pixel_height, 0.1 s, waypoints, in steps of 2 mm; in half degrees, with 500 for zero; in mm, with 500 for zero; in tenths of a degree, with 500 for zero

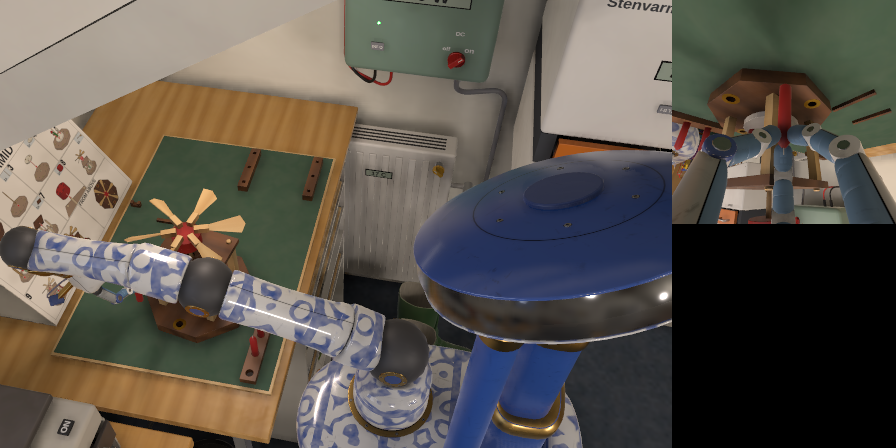R -404 1140 803, 49 82 30, -10 -29 95, 9, tips 0 -12 147, 11 6 147, -11 6 146. Base. Camera 2062, 0 77 64, 100 0 0

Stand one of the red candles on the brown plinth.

R142262460500501501491t500507497i491495495m508496496 B500500500
